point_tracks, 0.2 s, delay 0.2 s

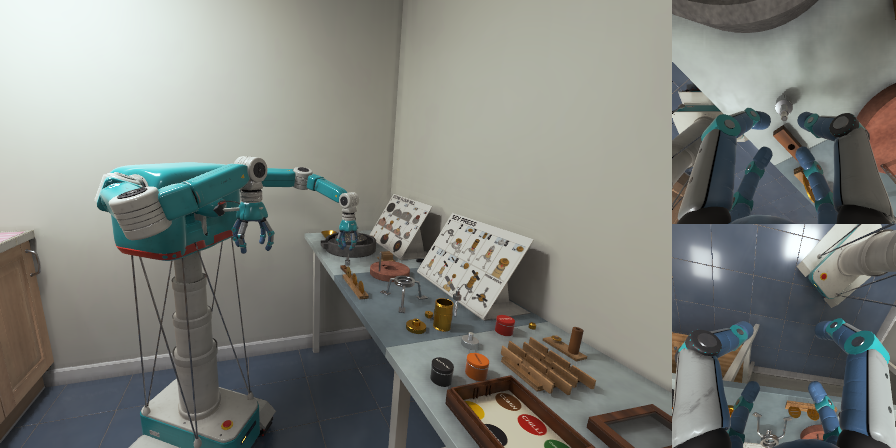R -237 59 923, -3 97 23, 31 -22 93, 79, tips 0 -46 123, 46 0 123, 0 46 123, -46 0 123. L 54 102 1477, -2 97 23, 89 -9 45, 40, tips 0 27 123, 26 0 123, 0 -26 123, -26 0 123. Base. Camera 532, 2 -97 -23
0: (250.7, 202.3, 0.895)
1: (242.3, 248.6, 0.877)
2: (261.2, 239.1, 0.969)
3: (0.000, -0.046, 0.123)
4: (0.046, 0.000, 0.123)
5: (0.000, 0.046, 0.123)
6: (-0.046, 0.000, 0.123)
10: (347.5, 219.8, 1.450)
11: (352.4, 244.5, 1.491)
12: (341.1, 246.1, 1.464)
13: (0.000, 0.027, 0.123)
14: (0.026, 0.000, 0.123)
15: (0.000, -0.026, 0.123)
16: (-0.026, 0.000, 0.123)
base: (0.000, 0.000, 0.000)

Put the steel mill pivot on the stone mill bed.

0: (250.8, 202.3, 0.895)
1: (242.3, 248.7, 0.877)
2: (261.3, 239.1, 0.969)
4: (0.047, 0.000, 0.123)
5: (0.000, 0.047, 0.123)
6: (-0.047, 0.000, 0.123)
10: (348.1, 219.6, 1.456)
11: (352.8, 244.2, 1.498)
12: (341.8, 246.0, 1.468)
13: (0.000, 0.027, 0.124)
14: (0.027, 0.000, 0.123)
15: (0.000, -0.027, 0.123)
16: (-0.027, 0.000, 0.123)
